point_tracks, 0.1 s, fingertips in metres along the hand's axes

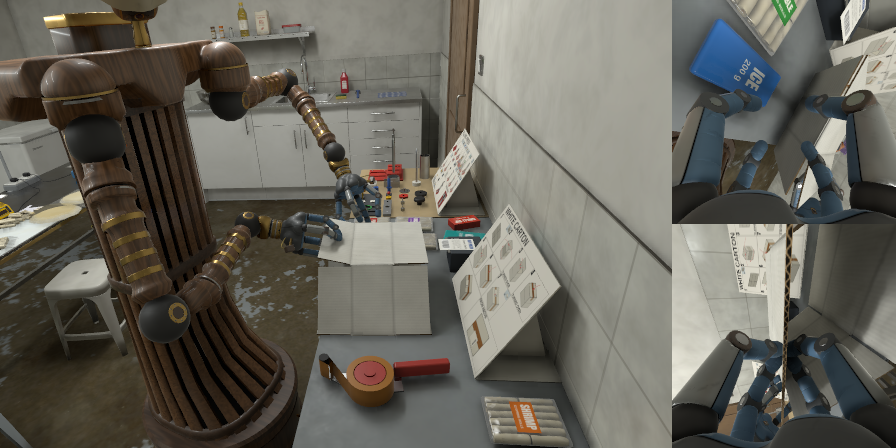R 8 48 1326, 98 16 7, -12 32 94, 4, tips 0 -12 171, 12 1 172, 1 11 171, -11 -2 171. L 101 -15 1528, 38 89 -26, 87 -44 -24, 86, tips 0 54 179, 54 -1 179, -1 -52 179, -55 -1 179. Base. Camera 1544, -7 -90 -43
0: (299.4, 232.2, 1.317)
1: (338.0, 237.2, 1.315)
2: (337.0, 239.4, 1.337)
3 thumb: (0.000, -0.012, 0.171)
4 index: (0.012, 0.001, 0.172)
5 middle: (0.001, 0.011, 0.171)
6 ring: (-0.011, -0.002, 0.171)
10: (350.0, 189.8, 1.559)
11: (376.1, 212.2, 1.515)
12: (350.0, 225.3, 1.541)
13 thumb: (0.000, 0.054, 0.179)
14 index: (0.054, -0.001, 0.179)
15 middle: (-0.001, -0.052, 0.179)
16 ring: (-0.055, -0.001, 0.179)
base: (0.000, 0.000, 0.000)

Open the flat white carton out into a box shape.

0: (299.6, 232.7, 1.323)
1: (338.0, 237.8, 1.323)
2: (337.1, 239.6, 1.342)
3 thumb: (0.000, 0.001, 0.163)
4 index: (-0.012, 0.000, 0.154)
5 middle: (-0.005, -0.012, 0.153)
6 ring: (0.015, 0.004, 0.150)
10: (350.3, 181.2, 1.555)
11: (377.6, 203.9, 1.519)
12: (348.7, 217.2, 1.539)
13 thumb: (0.000, 0.057, 0.179)
14 index: (0.057, 0.000, 0.179)
15 middle: (-0.001, -0.057, 0.179)
16 ring: (-0.058, -0.001, 0.179)
